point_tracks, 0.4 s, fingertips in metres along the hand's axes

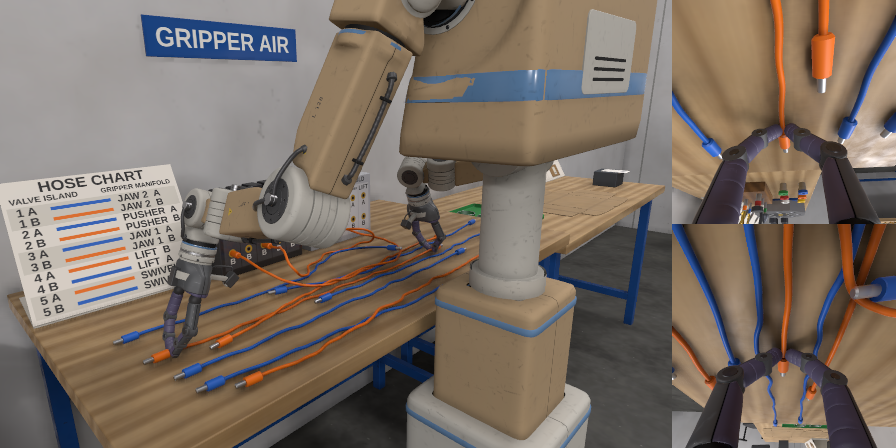R 259 61 1258, 30 82 49, -69 -17 70, 3, tips 0 -10 146, 0 9 147. L -274 205 784, -25 97 0, 68 17 -71, 1, tips 0 8 148, 0 -10 148. Base. Camera 416, -3 -96 -27
0: (421.2, 208.6, 1.198)
1: (433.8, 246.1, 1.250)
2: (426.8, 244.4, 1.266)
3 thumb: (0.000, -0.010, 0.146)
4 index: (0.000, 0.009, 0.147)
10: (190.6, 275.6, 0.784)
11: (175.9, 346.6, 0.776)
12: (170.4, 342.0, 0.791)
13 thumb: (0.000, 0.008, 0.148)
14 index: (0.000, -0.010, 0.148)
base: (0.000, 0.000, 0.000)

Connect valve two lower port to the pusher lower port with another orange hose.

0: (420.4, 193.7, 1.187)
1: (431.0, 231.6, 1.245)
2: (424.0, 230.4, 1.257)
3 thumb: (0.000, -0.003, 0.144)
4 index: (0.000, -0.001, 0.143)
10: (195.2, 248.3, 0.783)
11: (178.9, 318.2, 0.779)
12: (174.9, 314.1, 0.795)
13 thumb: (0.000, -0.003, 0.143)
14 index: (0.000, 0.004, 0.143)
